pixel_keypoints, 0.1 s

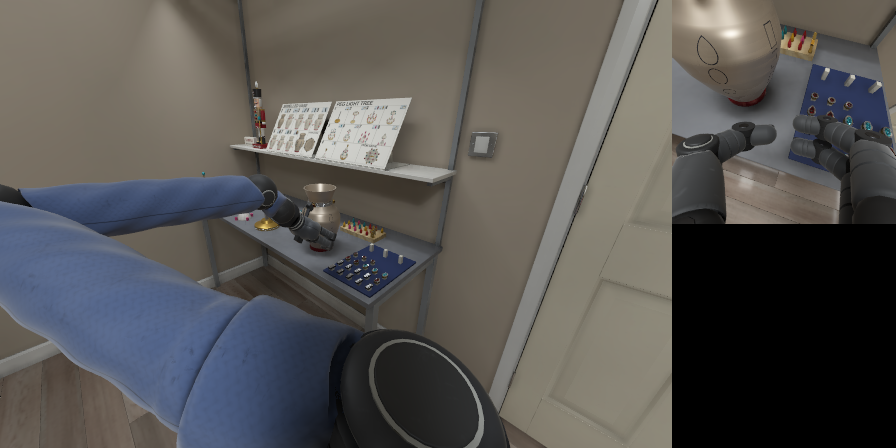R -54 67 945, 38 40 83, 86 16 -47, 17, tips 0 -20 158, 15 19 160, -15 19 160. Base. Head -72 22. Camera 1285, 0 -92 -38

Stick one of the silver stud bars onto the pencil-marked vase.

R477505514482533503493538496t500500500i500500500m500501501 B500500500 E500500
